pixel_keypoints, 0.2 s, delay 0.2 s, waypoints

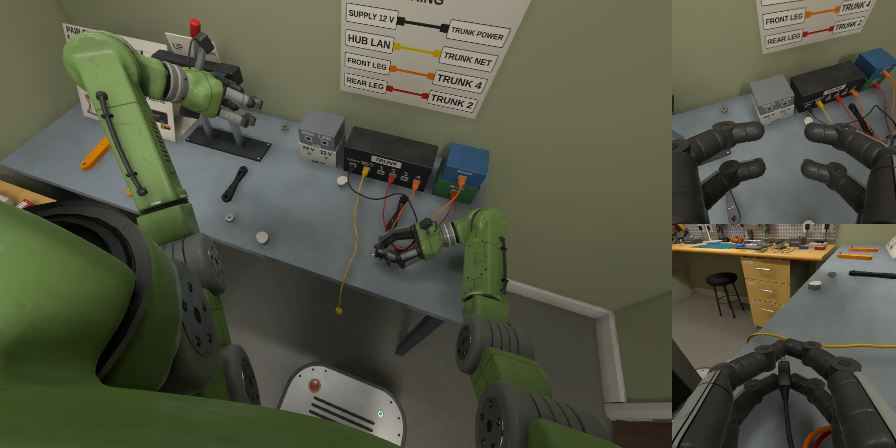R 121 71 759, -93 27 26, -9 -84 53, 0, tips 18 -3 146, 18 6 147, -18 11 146, -18 -11 146. L -186 -252 617, 53 -13 84, 73 58 -37, 32, tips 18 24 130, 18 -24 131, -18 -24 131, -18 23 131. Base. Camera 1490, 0 -54 -84

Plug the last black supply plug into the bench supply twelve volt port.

R585532434536540457536530458t500529479i500457466m500461473r500540472 L359299500420330498403312502t500500500i500500500m500500500r500500500 B500500500
